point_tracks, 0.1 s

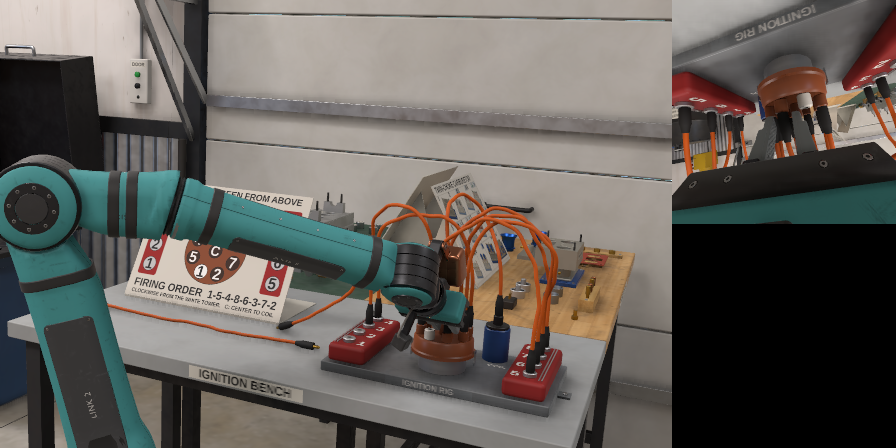R 195 178 1383, 36 45 82, -88 -13 46, 24. Base. Camera 539, 5 -98 -18
0: (427.1, 298.6, 1.285)
1: (456.8, 325.9, 1.373)
2: (433.6, 321.3, 1.394)
base: (0.000, 0.000, 0.000)

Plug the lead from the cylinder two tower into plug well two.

0: (418.0, 287.7, 1.271)
1: (449.1, 318.7, 1.355)
2: (426.0, 313.9, 1.376)
